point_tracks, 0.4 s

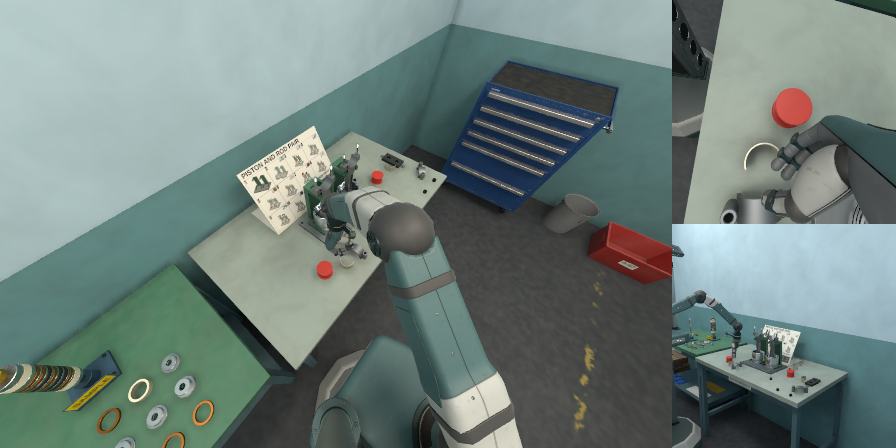R 42 95 856, 61 40 68, -76 53 38, 22, tips 15 28 124, 24 65 125, 6 65 125. Base. Head 40 55. Camera 841, 0 -57 -82
0: (325.9, 236.8, 0.774)
1: (350.4, 245.3, 0.848)
2: (341.8, 250.6, 0.863)
3: (0.015, 0.028, 0.124)
4: (0.024, 0.065, 0.125)
5: (0.006, 0.065, 0.125)
base: (0.000, 0.000, 0.000)
head: (0.699, 0.961)

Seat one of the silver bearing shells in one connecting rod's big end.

0: (330.9, 245.1, 0.744)
1: (349.0, 248.3, 0.844)
2: (344.7, 258.7, 0.837)
3: (0.015, 0.029, 0.124)
